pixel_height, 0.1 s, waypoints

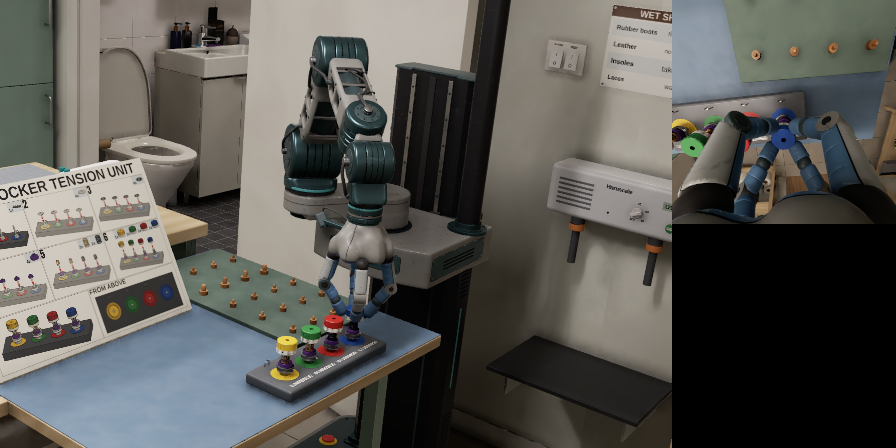R 89 637 1518, 0 100 0, 100 0 3, 26, tips 0 -23 157, 22 0 157, 0 23 157, -23 0 157. Base. Camera 722, 3 31 95, 100 -9 0

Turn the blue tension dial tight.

R354306084500580500486t500506497i491500496m500491496r508500497 B500500500
